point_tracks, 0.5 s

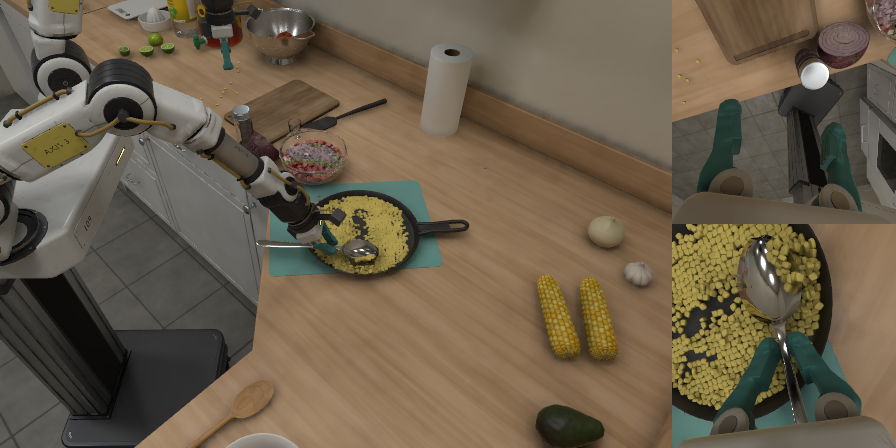R -12 46 1033, 52 58 63, -11 77 -62, 7. L -273 -418 1198, 0 69 72, 22 70 -68, 72. Camera 824, 0 -69 -72
0: (297.9, 211.4, 0.957)
1: (330.1, 239.5, 1.041)
2: (328.6, 249.6, 1.024)
10: (217.5, 7.1, 1.112)
11: (227.0, 64.7, 1.167)
12: (224.6, 47.5, 1.229)

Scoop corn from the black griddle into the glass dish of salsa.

0: (291.8, 199.7, 0.985)
1: (328.7, 235.7, 1.041)
2: (328.4, 240.8, 1.024)
10: (217.5, 7.0, 1.112)
11: (227.0, 64.7, 1.167)
12: (224.6, 47.5, 1.229)
